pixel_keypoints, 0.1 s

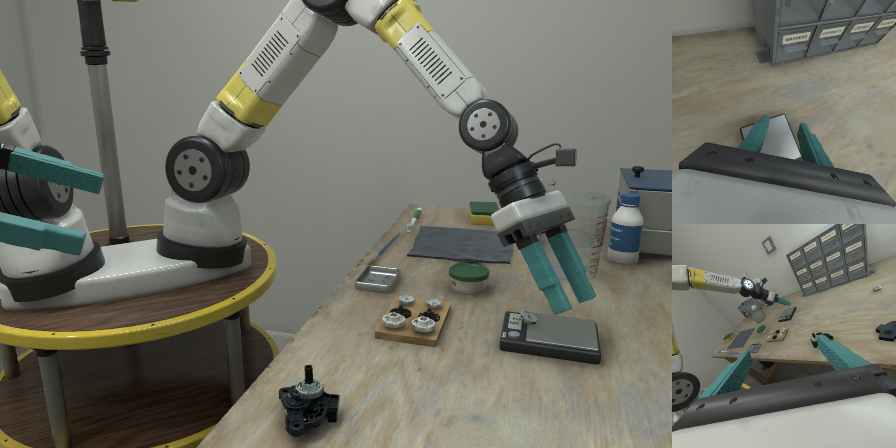R -274 -16 647, 90 25 35, 17 55 -82, 110. L 317 99 806, 37 90 -21, -79 19 -59, 48. Camera 416, -2 -96 -29

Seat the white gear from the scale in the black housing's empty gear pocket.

R132431500257432500235528500 L692484499714615509739596513
